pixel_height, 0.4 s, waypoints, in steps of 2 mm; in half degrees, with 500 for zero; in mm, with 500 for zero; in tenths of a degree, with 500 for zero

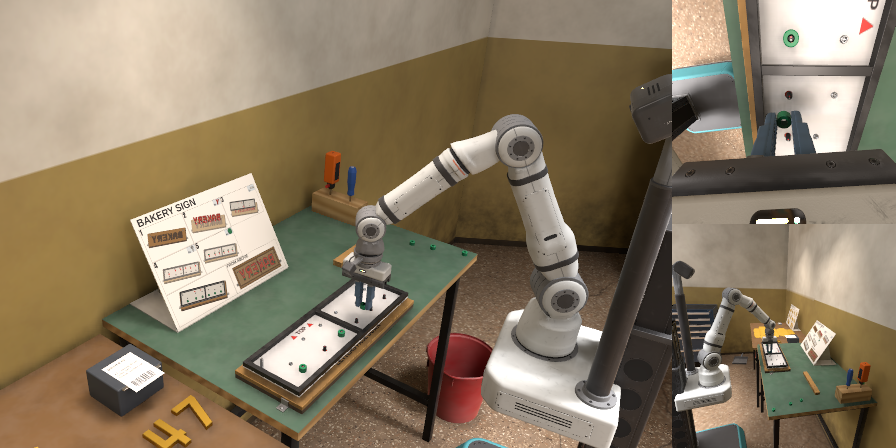R 119 853 1259, 1 100 1, -88 0 48, 17. Base. Camera 1762, 3 45 89, 100 -6 0

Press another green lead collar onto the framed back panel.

R333321459499500501491 B500500500
